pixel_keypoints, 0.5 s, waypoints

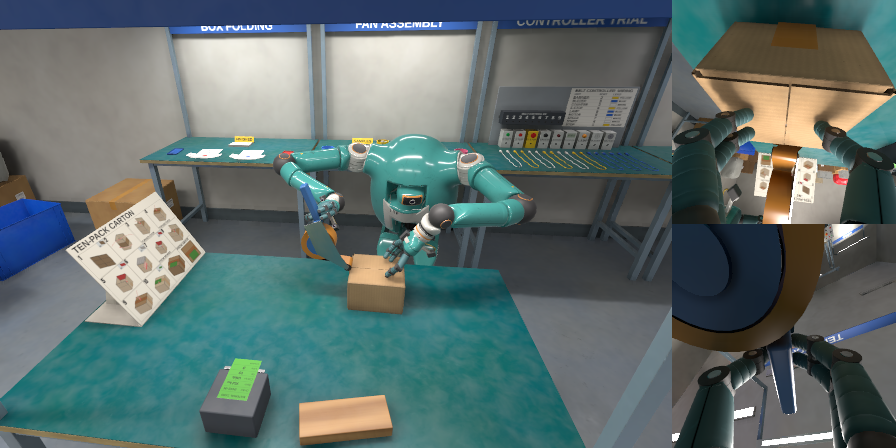R -57 -26 1076, -24 23 -94, 90 -31 -30, 16, tips 0 -19 145, 12 14 147, -12 15 146. L 171 130 1122, -55 65 52, -16 53 -84, 66, tips 0 42 145, 12 -41 146, -12 -41 146. Base. Camera 765, -1 -89 -46

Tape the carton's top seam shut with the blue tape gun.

R508468484500477476508477484t500525488i500483493m500483493 L577528502552578499552549506t500502500i500501500m500500500 B500500500
